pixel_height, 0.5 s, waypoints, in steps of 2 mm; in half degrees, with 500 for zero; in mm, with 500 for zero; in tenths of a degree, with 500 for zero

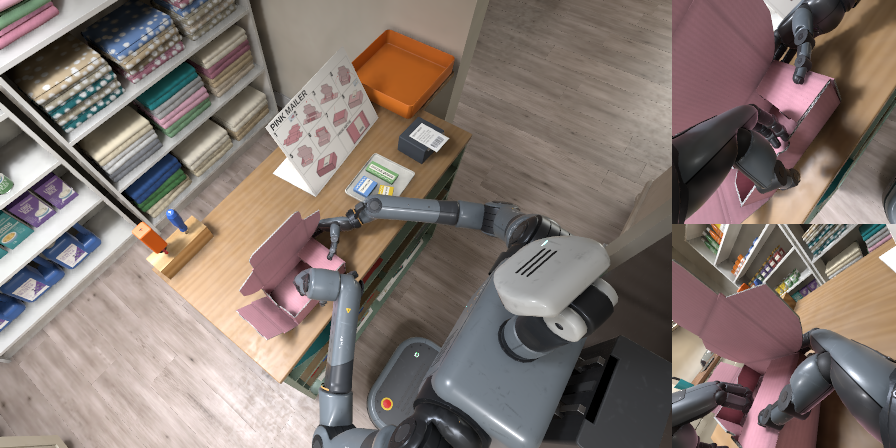R -121 1043 473, -45 20 -87, -86 18 48, 96, tips 20 -5 123, 29 108 123, 6 107 124, -18 107 121. L -118 1059 339, 4 97 -25, 54 -24 -81, 44, tips 17 -16 123, 26 -77 125, 6 -77 125, -15 -77 121. Base. Camera 1970, -5 88 47, 100 6 0

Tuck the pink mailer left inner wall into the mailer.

R317249459502499501500t483500498i501504497m500500500r500500500 L306289489512524498499t500500500i500500500m500500500r500499500 B500500500
